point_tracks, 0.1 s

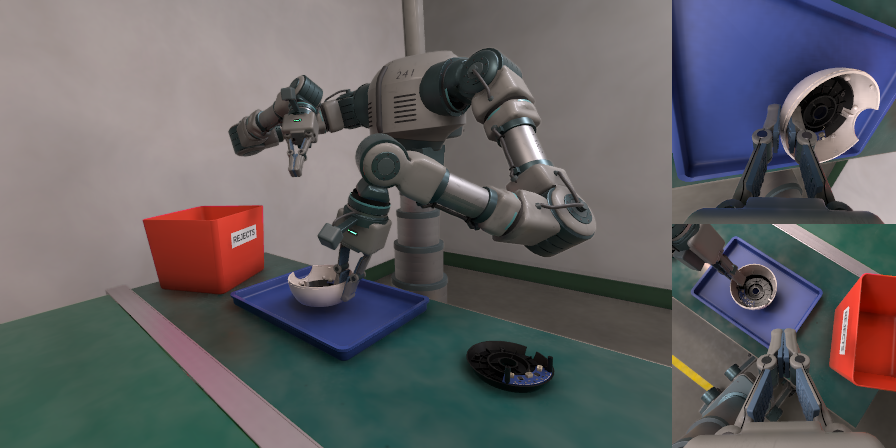R -85 -117 740, -5 89 -46, -99 3 17, 0. L 14 106 579, -23 90 36, -79 -39 47, 7. Camera 264, -6 -98 -19
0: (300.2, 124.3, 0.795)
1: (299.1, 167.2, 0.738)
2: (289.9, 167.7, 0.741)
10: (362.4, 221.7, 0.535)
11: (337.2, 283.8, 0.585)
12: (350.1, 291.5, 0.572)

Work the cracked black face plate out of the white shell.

0: (300.2, 124.3, 0.795)
1: (299.2, 167.2, 0.738)
2: (290.0, 167.7, 0.741)
10: (362.3, 221.6, 0.536)
11: (339.4, 284.9, 0.584)
12: (349.3, 290.6, 0.575)
